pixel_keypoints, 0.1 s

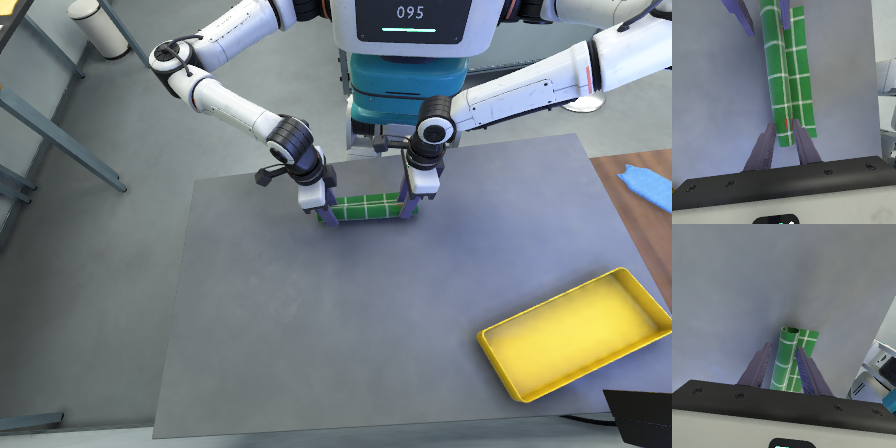R -10 -29 748, 26 43 87, -5 -89 45, 46. L 162 -43 742, -2 50 86, -4 -86 50, 32. Base. Camera 694, -11 -44 -89

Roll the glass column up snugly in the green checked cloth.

R481468489497503518494463493 L576405543565461513568479504 B500500500
